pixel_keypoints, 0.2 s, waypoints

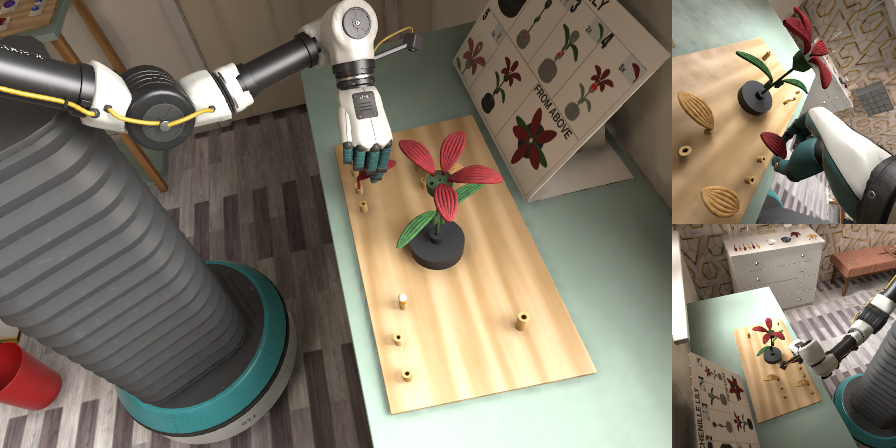R 58 -93 801, -2 64 77, 27 74 -61, 11, tips 15 28 124, 15 66 125, 6 43 71, -9 41 63, -21 39 57. Base. Camera 712, -16 -57 -80

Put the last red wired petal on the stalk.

R533292473524384468533398472t500502500i500498500m500500500r500500500l500500500
